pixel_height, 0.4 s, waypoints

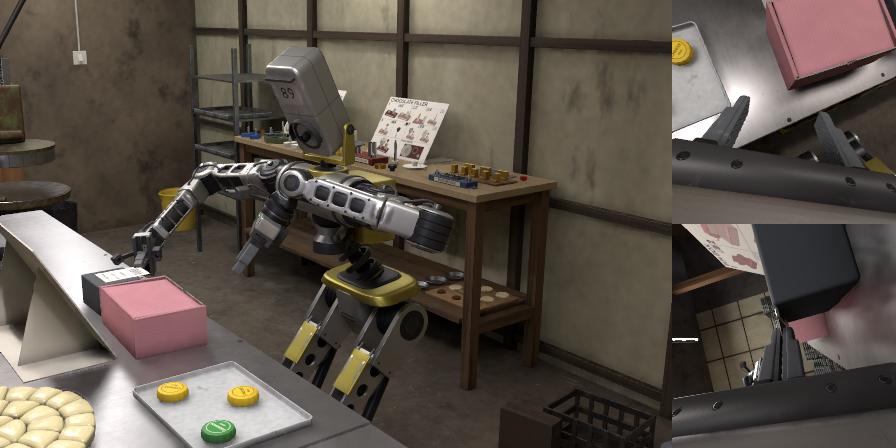R -506 627 1980, 7 3 -100, 6 100 4, 1. L -200 508 1636, -58 82 -1, -1 0 100, 75. Base. Camera 703, 0 25 97, 100 0 0

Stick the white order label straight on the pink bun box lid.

R138263084501500499499 L240261195 B500500500
